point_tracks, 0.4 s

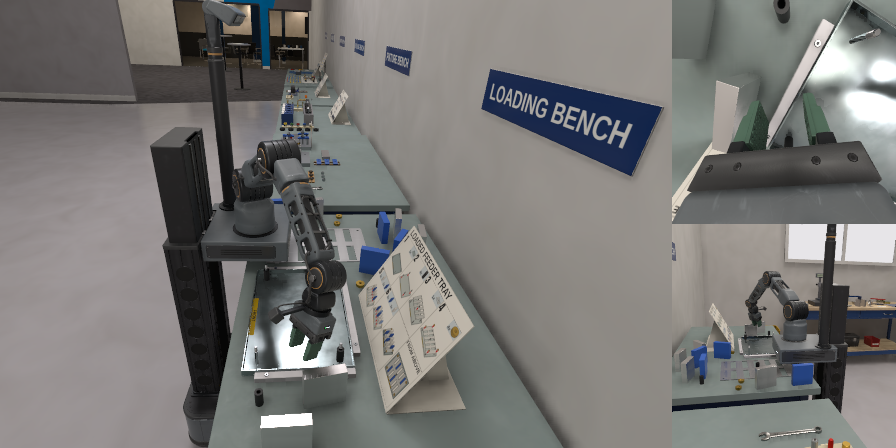R -76 292 862, -29 93 24, -66 -37 65, 44. Base. Camera 779, 4 -88 -47
0: (316.6, 302.1, 0.833)
1: (311.0, 354.8, 0.842)
2: (294.6, 338.7, 0.883)
base: (0.000, 0.000, 0.000)

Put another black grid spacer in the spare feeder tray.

0: (261.1, 327.8, 0.761)
1: (266.0, 379.6, 0.790)
2: (257.1, 358.3, 0.840)
